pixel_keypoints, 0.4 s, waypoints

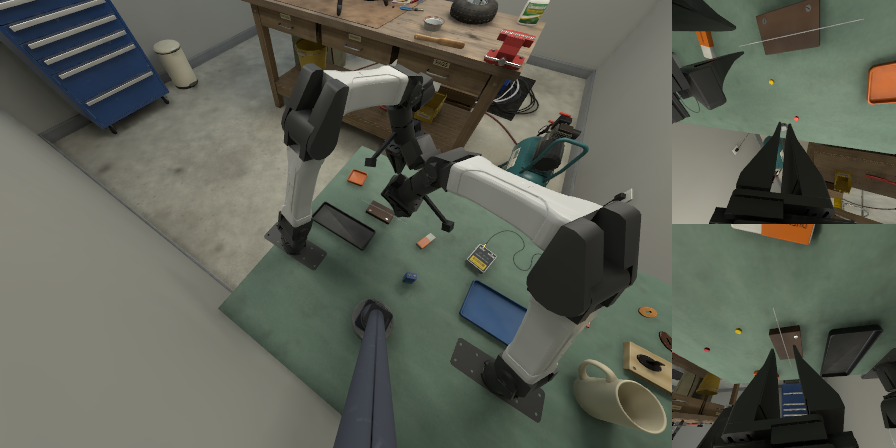R 194 -36 671, -29 21 93, -55 76 -35, 24. L 189 -164 687, 37 53 76, -52 -56 64, 9. Camera 628, 0 -49 -87

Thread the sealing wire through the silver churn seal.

R587460521 L559350494567404470570408475
